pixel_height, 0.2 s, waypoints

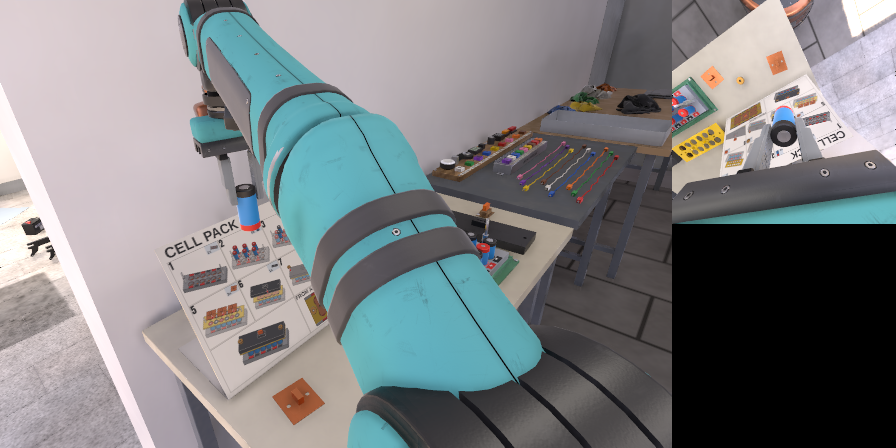R -153 233 562, 0 100 -1, -86 0 -51, 31. Base. Camera 605, -2 46 89, 100 5 0

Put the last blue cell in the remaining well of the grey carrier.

R244192373500500500469 B534443556
